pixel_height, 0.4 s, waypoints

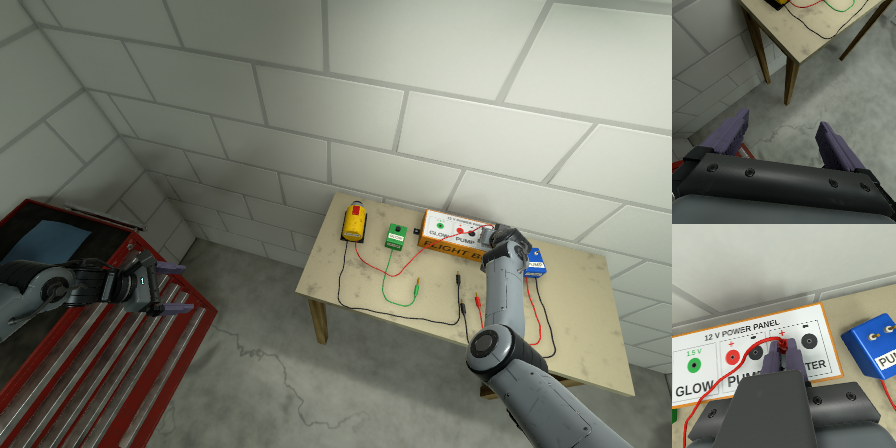R 497 826 508, 22 77 60, 94 0 -34, 11. L -375 690 275, 48 82 29, 40 9 -91, 94. Base. Camera 920, 0 83 56, 100 0 0

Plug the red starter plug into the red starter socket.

R489235096501500500515 L181288230 B500500500
